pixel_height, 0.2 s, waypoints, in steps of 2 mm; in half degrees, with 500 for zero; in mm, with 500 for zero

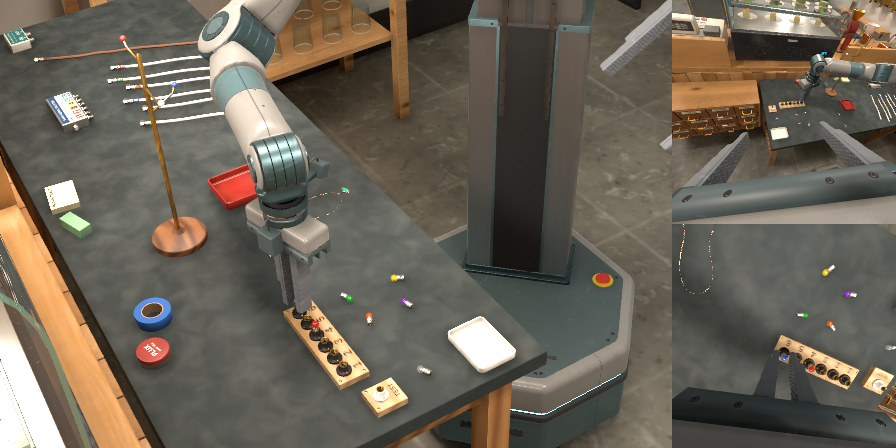R -139 1052 1103, 0 100 0, 71 0 -70, 18. L 324 692 1038, -73 68 -9, -35 -26 90, 128. Camera 1898, -5 64 77, 100 8 0

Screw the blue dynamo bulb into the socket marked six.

R296297423500431500500 L641102603500500500500
